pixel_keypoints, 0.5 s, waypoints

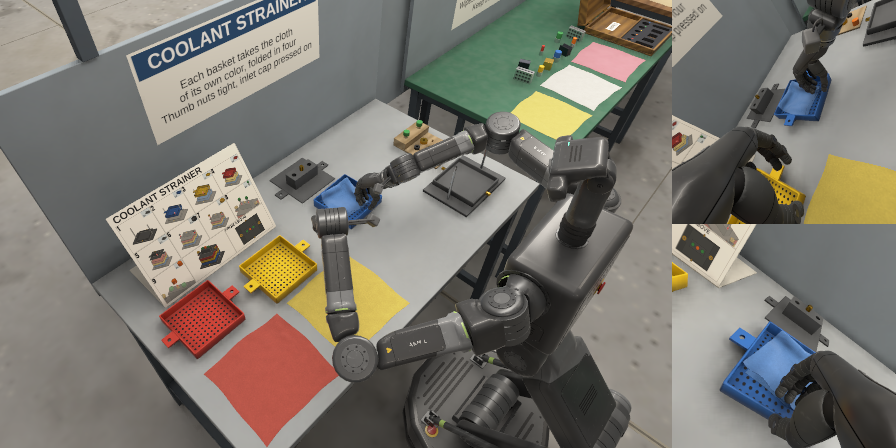R 98 -65 1564, -6 71 71, -76 -49 42, 20, tips 15 29 124, 21 64 125, 4 65 126, -12 65 122, -28 67 109. L -7 47 1323, 0 66 75, 12 74 -66, 45, tips 15 -17 124, 24 -76 126, 6 -77 125, -10 -40 66, -21 -39 59. Base. Camera 1188, 0 -66 -75

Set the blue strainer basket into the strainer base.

R532439518534485516522474518t500500499i500500500m500500500r500500500l500500500 L496480500498540498495509502t500499501i500500500m500500500r500500500l500500500 B500500500
